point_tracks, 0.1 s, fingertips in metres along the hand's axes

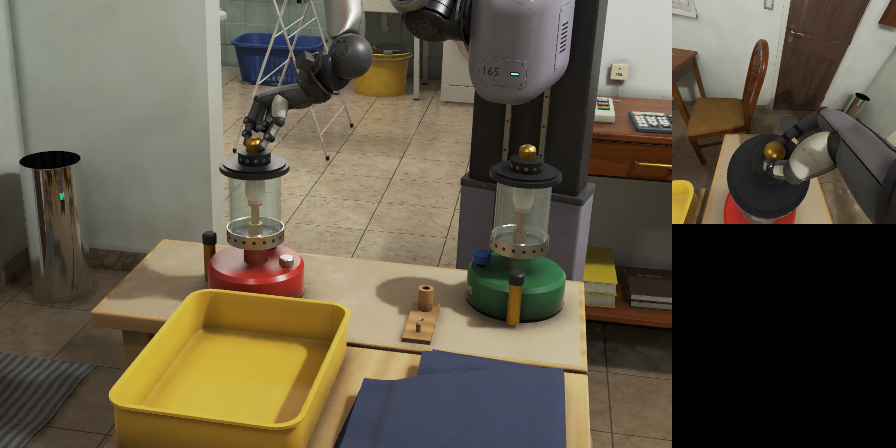R -129 -132 1551, -42 90 -11, -73 -27 63, 12, tips 12 20 104, 13 53 105, 5 38 53, -8 36 47. Base. Camera 720, 2 -93 -37
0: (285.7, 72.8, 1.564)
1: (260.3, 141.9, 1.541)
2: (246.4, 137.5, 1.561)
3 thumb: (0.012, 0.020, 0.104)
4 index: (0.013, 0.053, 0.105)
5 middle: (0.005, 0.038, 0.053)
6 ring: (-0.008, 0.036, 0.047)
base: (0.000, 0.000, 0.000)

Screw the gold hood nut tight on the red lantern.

0: (295.2, 75.8, 1.544)
1: (256.5, 141.5, 1.541)
2: (251.6, 138.1, 1.558)
3 thumb: (0.015, 0.033, 0.101)
4 index: (0.014, 0.042, 0.101)
5 middle: (0.005, 0.037, 0.054)
